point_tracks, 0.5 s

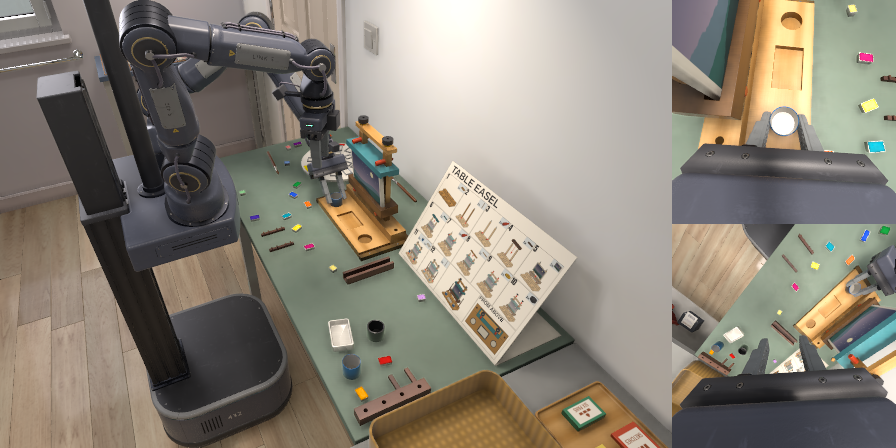R -35 -153 1136, 3 78 62, 28 -60 75, 43. L 0 -81 1516, 28 96 9, -91 29 -31, 38. Base. Camera 911, -4 -79 -62
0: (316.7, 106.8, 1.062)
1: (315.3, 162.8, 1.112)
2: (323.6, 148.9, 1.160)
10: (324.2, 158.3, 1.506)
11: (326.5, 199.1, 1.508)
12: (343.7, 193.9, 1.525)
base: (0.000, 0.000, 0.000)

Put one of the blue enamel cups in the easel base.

0: (316.7, 106.7, 1.062)
1: (315.3, 162.7, 1.112)
2: (323.6, 148.9, 1.160)
10: (324.2, 158.3, 1.505)
11: (323.8, 199.9, 1.504)
12: (346.3, 193.1, 1.528)
